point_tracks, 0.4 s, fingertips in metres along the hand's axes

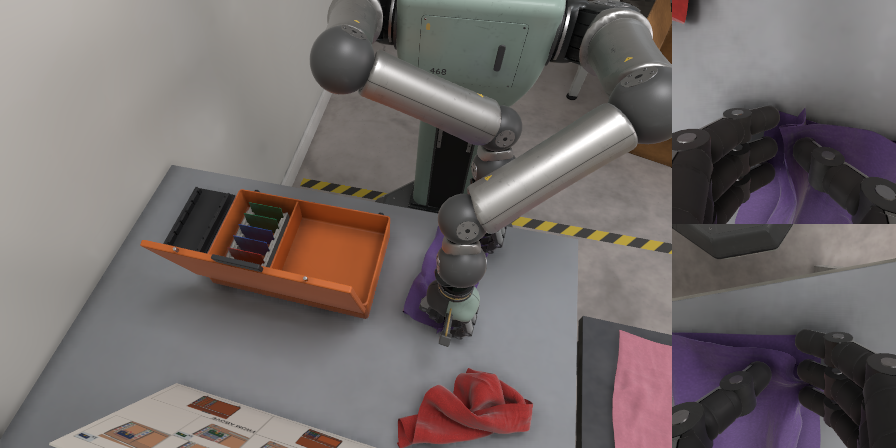R 309 30 1003, 12 56 82, 92 24 -30, 18, tips 0 -18 145, 23 17 146, 0 17 146, -23 17 146. L 221 190 907, 11 55 83, -92 -25 29, 10, tips 0 16 145, 23 -12 147, 0 -12 145, -23 -13 147. Base. Camera 896, -9 -55 -83
0: (483.7, 204.2, 0.905)
1: (467.0, 234.6, 1.009)
2: (484.5, 238.9, 0.997)
3 thumb: (0.000, -0.018, 0.145)
4 index: (0.023, 0.017, 0.146)
5 middle: (0.000, 0.017, 0.146)
6 ring: (-0.023, 0.017, 0.146)
10: (452.4, 292.9, 0.808)
11: (438.7, 316.5, 0.912)
12: (453.8, 321.2, 0.903)
13 thumb: (0.000, 0.016, 0.145)
14 index: (0.023, -0.012, 0.147)
15 middle: (0.000, -0.012, 0.145)
16 ring: (-0.023, -0.013, 0.147)
base: (0.000, 0.000, 0.000)

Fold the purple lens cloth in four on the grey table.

0: (483.5, 204.2, 0.904)
1: (461.4, 233.2, 1.012)
2: (490.0, 240.3, 0.993)
3 thumb: (0.000, -0.030, 0.145)
4 index: (0.023, 0.029, 0.146)
5 middle: (0.000, 0.029, 0.146)
6 ring: (-0.023, 0.029, 0.146)
10: (452.3, 293.1, 0.809)
11: (434.0, 315.1, 0.915)
12: (458.5, 322.8, 0.901)
13 thumb: (0.000, 0.026, 0.145)
14 index: (0.023, -0.020, 0.146)
15 middle: (0.000, -0.020, 0.146)
16 ring: (-0.023, -0.020, 0.146)
